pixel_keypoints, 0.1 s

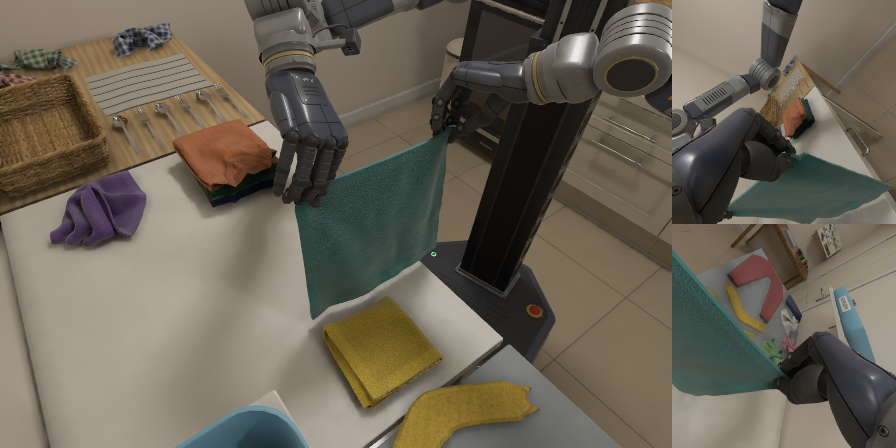R -35 -36 528, -20 87 45, 57 48 -67, 0, tips 17 42 124, 22 54 127, 4 45 125, -13 47 121, -28 49 110. L 165 -135 626, -40 61 68, 55 76 -36, 0, tips 14 -39 125, 22 -51 126, 3 -48 126, -13 -47 122, -27 -49 110. Base. Camera 1415, 0 -70 -71

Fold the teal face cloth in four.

R486323531463461527472471527t505541473i496469484m501488492r500500500l500501500 L662268524613380520604366520t508455472i495528485m503514492r500500500l500500500
